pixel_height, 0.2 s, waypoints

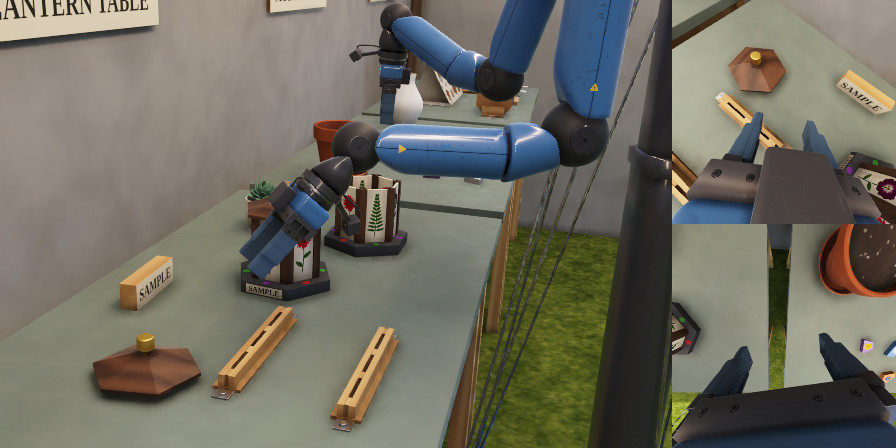R 133 323 1891, -5 100 5, 5 -5 100, 94. L -103 407 1091, -65 74 -19, -28 1 96, 58. Base. Camera 538, 1 30 95, 100 -4 0

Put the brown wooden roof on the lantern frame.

R386114215501499500500 L198283121495499518500 B501500500
